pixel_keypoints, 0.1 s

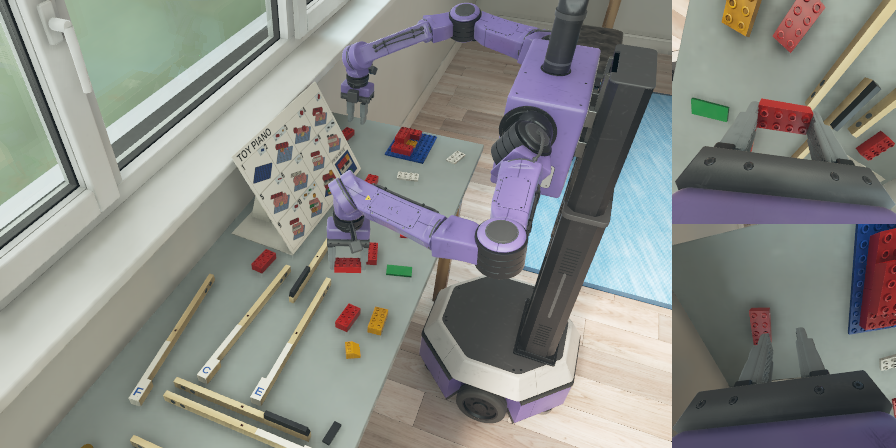R 68 -341 1820, 1 75 66, 92 25 -31, 32. L 28 90 1334, 0 76 65, -100 -2 2, 62. Base. Camera 1763, -1 -75 -66

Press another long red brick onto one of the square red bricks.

R520290500513339500528343500 L522463546506519545536521543 B500500500
